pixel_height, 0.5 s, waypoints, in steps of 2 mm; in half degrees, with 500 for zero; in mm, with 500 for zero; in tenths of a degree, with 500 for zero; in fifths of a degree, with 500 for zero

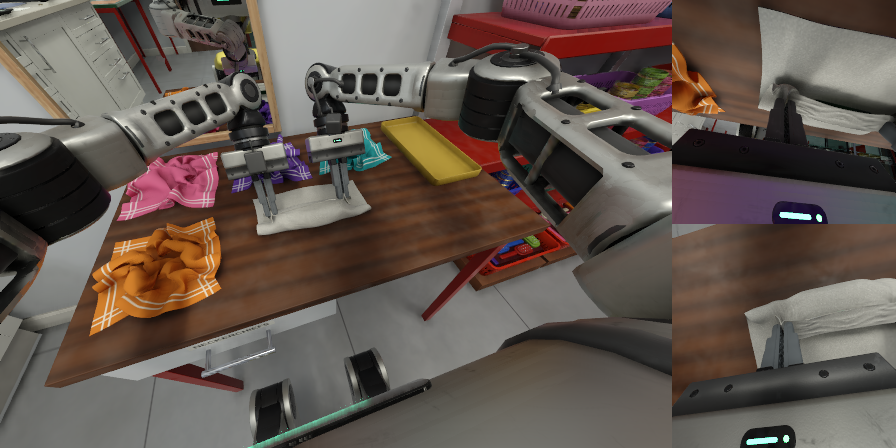R 13 332 367, 16 85 -51, -95 -1 -31, 3. L -134 333 318, 17 85 -50, 95 -1 32, 3. Base. Head -17 50. Camera 1100, 0 77 64, 100 0 0

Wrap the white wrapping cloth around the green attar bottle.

R343192383500500500515 L268209383500500500515 B500500500
